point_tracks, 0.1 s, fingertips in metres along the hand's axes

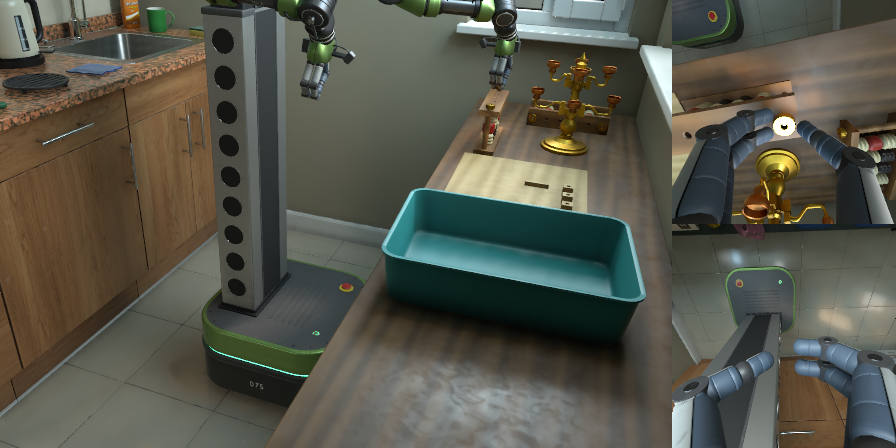R -52 -309 1443, -15 86 49, -30 43 -85, 19, tips 0 -19 130, 12 18 131, -12 17 130. L 518 -444 1870, -3 89 45, 59 -35 73, 25, tips 0 23 145, 12 -20 146, -12 -19 146. Base. Camera 1376, 3 -89 -46
0: (320.5, 46.4, 1.385)
1: (316.2, 94.1, 1.460)
2: (310.9, 98.0, 1.427)
3 thumb: (0.000, -0.019, 0.130)
4 index: (0.012, 0.018, 0.131)
5 middle: (-0.012, 0.017, 0.130)
10: (505.6, 43.1, 1.816)
11: (502.1, 81.0, 1.887)
12: (496.5, 83.5, 1.854)
13 thumb: (0.000, 0.023, 0.145)
14 index: (0.012, -0.020, 0.146)
15 middle: (-0.012, -0.019, 0.146)
base: (0.000, 0.000, 0.000)

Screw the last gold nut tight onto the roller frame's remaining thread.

0: (320.6, 46.4, 1.385)
1: (316.3, 94.0, 1.460)
2: (311.0, 98.0, 1.427)
4 index: (0.012, 0.018, 0.130)
5 middle: (-0.012, 0.018, 0.130)
10: (506.0, 42.8, 1.814)
11: (498.1, 79.9, 1.893)
12: (501.5, 84.0, 1.847)
13 thumb: (0.000, 0.026, 0.145)
14 index: (0.012, -0.023, 0.146)
15 middle: (-0.012, -0.023, 0.146)
